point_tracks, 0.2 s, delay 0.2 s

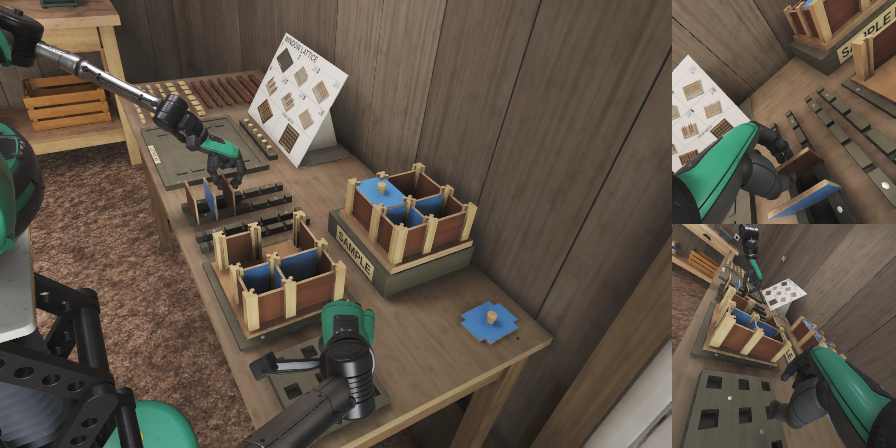R -4 188 725, -5 53 85, 3 -85 53, 19, tips 15 23 125, 15 71 125, 6 43 74, -10 41 66, -21 39 59. L -269 -100 1128, -7 79 61, -88 24 -41, 18, tips 15 -30 125, 24 -63 125, 7 -64 125, -10 -40 66, -21 -39 59. Base. Camera 703, 6 -79 -61
0: (335.8, 313.8, 0.623)
1: (331.8, 353.2, 0.715)
2: (332.6, 329.1, 0.735)
3: (0.015, 0.023, 0.125)
4: (0.015, 0.071, 0.125)
5: (0.006, 0.043, 0.074)
6: (-0.010, 0.041, 0.066)
7: (-0.021, 0.039, 0.059)
10: (222.4, 138.8, 1.055)
11: (218.7, 184.0, 1.121)
12: (233.8, 180.9, 1.136)
13: (0.015, -0.030, 0.125)
14: (0.024, -0.063, 0.125)
15: (0.007, -0.064, 0.125)
16: (-0.010, -0.040, 0.066)
17: (-0.021, -0.039, 0.059)
base: (0.000, 0.000, 0.000)

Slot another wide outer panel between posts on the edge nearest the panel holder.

0: (335.8, 313.9, 0.623)
1: (331.8, 353.3, 0.714)
2: (332.6, 329.1, 0.735)
5: (0.006, 0.044, 0.075)
7: (-0.022, 0.040, 0.059)
10: (222.4, 138.9, 1.056)
11: (220.9, 183.7, 1.123)
12: (231.8, 181.5, 1.134)
13: (0.015, -0.036, 0.125)
14: (0.023, -0.059, 0.125)
15: (0.007, -0.059, 0.125)
